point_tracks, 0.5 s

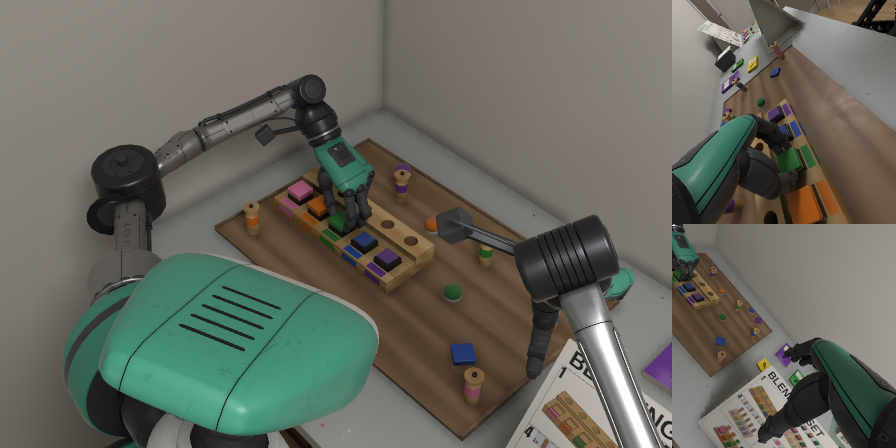R 223 103 836, 3 74 68, 52 -59 62, 96, tips 15 -12 123, 21 106 124, 4 106 125, -13 107 122, -28 104 102. L 10 -12 1408, 1 75 67, -68 -49 55, 27, tips 15 -26 124, 23 -68 125, 5 -69 125, -10 -42 56, -22 -42 51. Base. Camera 1009, -2 -73 -68
0: (575.0, 239.5, 0.754)
1: (533.8, 364.7, 0.800)
2: (574.2, 288.5, 0.871)
3: (0.015, -0.012, 0.123)
4: (0.021, 0.106, 0.124)
5: (0.004, 0.106, 0.125)
6: (-0.013, 0.107, 0.122)
7: (-0.028, 0.104, 0.102)
10: (340.4, 160.1, 1.328)
11: (331.4, 209.4, 1.421)
12: (350.2, 222.7, 1.395)
13: (0.015, -0.026, 0.124)
14: (0.023, -0.068, 0.125)
15: (0.005, -0.069, 0.125)
16: (-0.010, -0.042, 0.056)
17: (-0.022, -0.042, 0.051)
base: (0.000, 0.000, 0.000)

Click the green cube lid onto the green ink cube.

0: (575.2, 239.5, 0.755)
1: (533.9, 364.6, 0.800)
2: (574.3, 288.5, 0.872)
10: (340.4, 161.3, 1.331)
11: (333.8, 212.6, 1.419)
12: (346.9, 221.8, 1.401)
13: (0.019, -0.068, 0.104)
14: (0.021, -0.046, 0.117)
15: (0.005, -0.048, 0.116)
